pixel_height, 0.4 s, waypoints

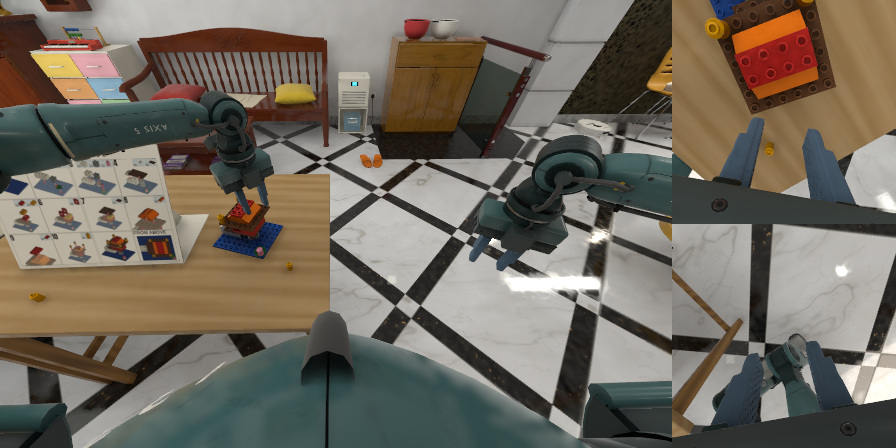R 299 365 256, 0 100 -1, 91 0 -43, 39. L -193 354 407, 0 100 1, 74 -1 67, 36. Base. Head -1 46. Camera 510, 0 72 69, 100 0 0

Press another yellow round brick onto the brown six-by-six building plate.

R487258145 L289252067499500500500 B500500500
